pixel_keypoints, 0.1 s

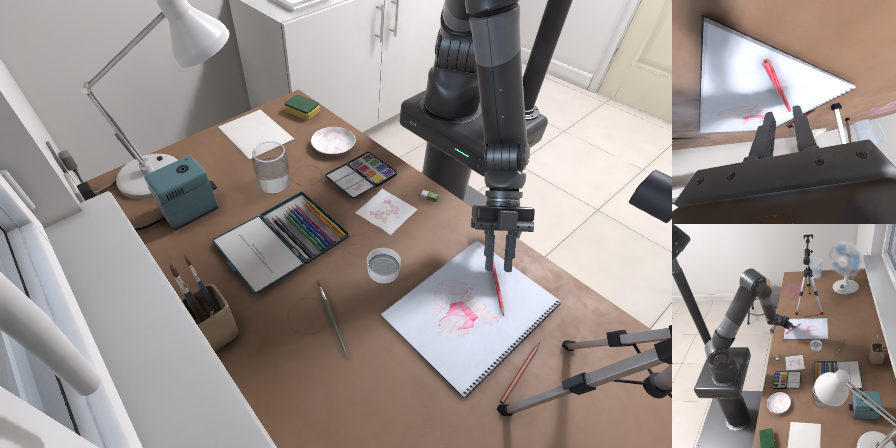R 332 84 863, -4 99 10, 100 4 -8, 26. Camera 754, -3 -67 -74

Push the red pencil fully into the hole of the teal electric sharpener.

R664484515648570514671572515
